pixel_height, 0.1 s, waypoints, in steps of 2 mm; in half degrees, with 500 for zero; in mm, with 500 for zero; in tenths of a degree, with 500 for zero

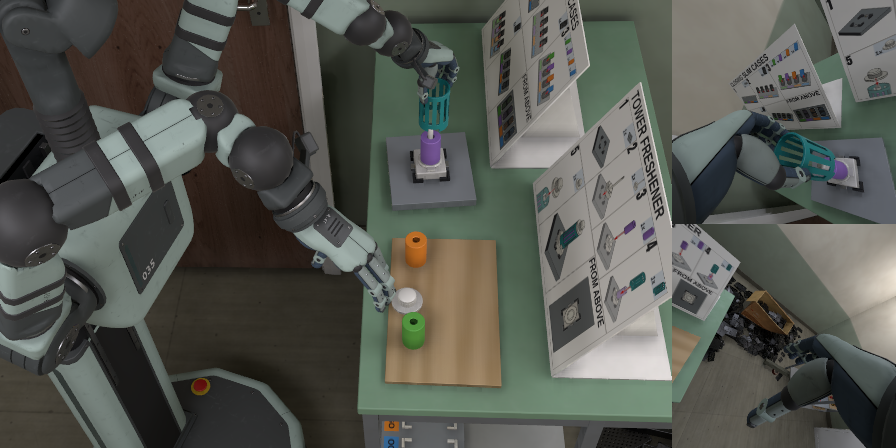R -37 877 625, 0 100 0, 87 0 -50, 81, tips 13 -10 103, 18 89 104, 3 90 105, -11 90 102. L 106 1064 1153, 1 100 0, -73 1 -69, 46, tips 13 -9 104, 18 -67 105, 3 -68 105, -11 -62 102. Base. Camera 2165, -5 78 63, 100 7 0

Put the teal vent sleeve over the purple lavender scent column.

R352276644 L432099530500493501485t502471494i499518496m501510497r500502500 B500500500
